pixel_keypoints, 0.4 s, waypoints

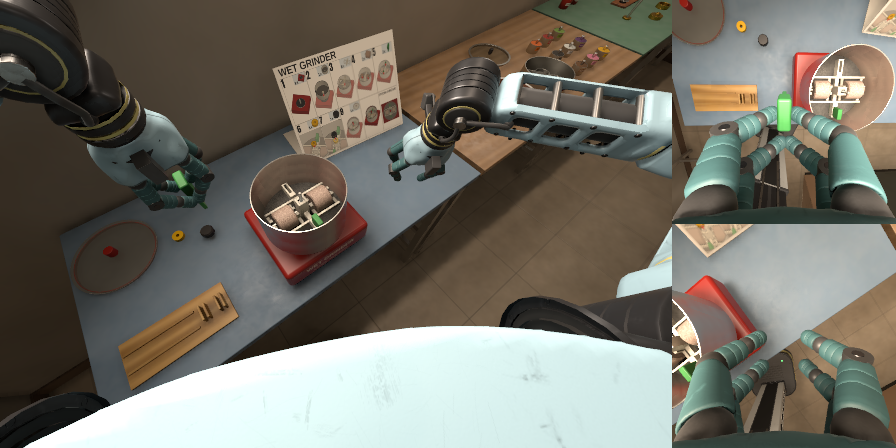R 158 -119 544, -5 20 98, 100 0 6, 34, tips 18 -25 131, 19 25 131, -19 25 131, -19 -25 131. L -219 -50 370, -4 35 94, 80 -55 24, 9, tips 19 12 130, 19 -12 131, -19 -4 130, -19 7 130. Base. Camera 674, 0 -48 -87

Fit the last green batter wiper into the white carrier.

R596372502559416501586416502t500500500i500500500m500500500r500500500 L382285711416373648406381655t500490496i500517492m500514492r500486493 B500500500
